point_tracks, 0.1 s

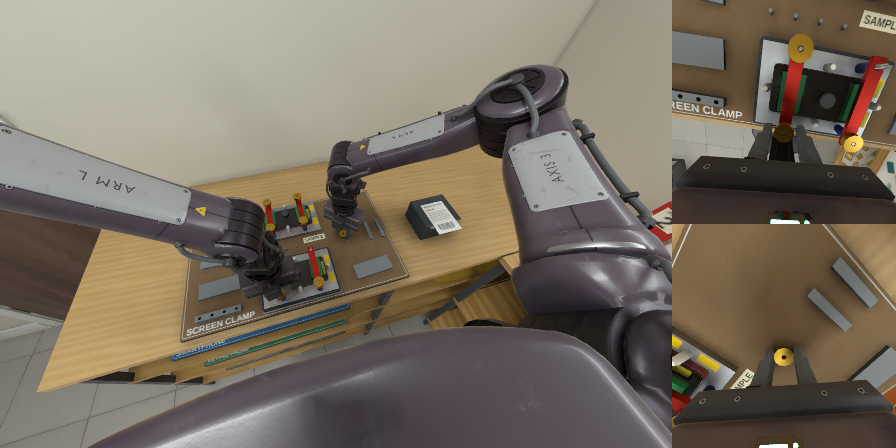R 23 29 714, 0 59 80, 87 39 -29, 26. L -139 166 549, 0 59 81, 93 -29 21, 34. Base. Camera 622, 0 -59 -81
0: (343.3, 207.7, 0.617)
1: (335.9, 229.2, 0.721)
2: (348.7, 235.1, 0.707)
10: (265.9, 270.7, 0.452)
11: (289.0, 287.1, 0.555)
12: (267.1, 294.9, 0.543)
base: (0.000, 0.000, 0.000)

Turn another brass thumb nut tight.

0: (343.3, 207.7, 0.617)
1: (339.5, 230.8, 0.717)
2: (345.1, 233.4, 0.711)
10: (266.0, 270.9, 0.451)
11: (289.5, 285.1, 0.557)
12: (266.4, 297.5, 0.539)
